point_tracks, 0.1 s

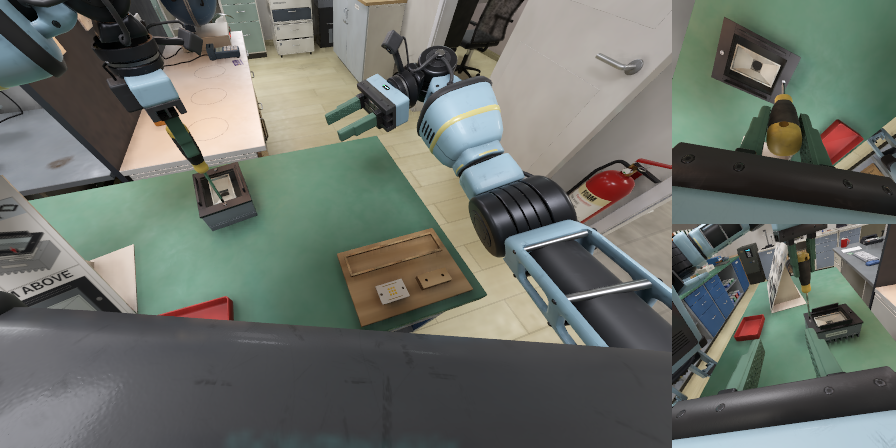R 4 -190 431, -88 47 -2, -41 -75 52, 50. L -273 -146 408, -1 58 81, 62 64 -45, 33. Base. Head 4 55. Camera 489, 0 -58 -82
0: (391.8, 95.6, 0.433)
1: (344.9, 134.1, 0.413)
2: (329.8, 115.3, 0.449)
10: (138.9, 67.3, 0.311)
11: (190.3, 150.0, 0.396)
12: (180.9, 136.0, 0.420)
base: (0.000, 0.000, 0.000)
head: (0.065, 0.956)

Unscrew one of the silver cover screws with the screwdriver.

0: (391.8, 95.6, 0.433)
1: (345.0, 134.1, 0.413)
2: (329.8, 115.3, 0.449)
10: (137.8, 67.0, 0.311)
11: (183.8, 145.8, 0.403)
12: (186.3, 139.2, 0.415)
head: (0.063, 0.954)
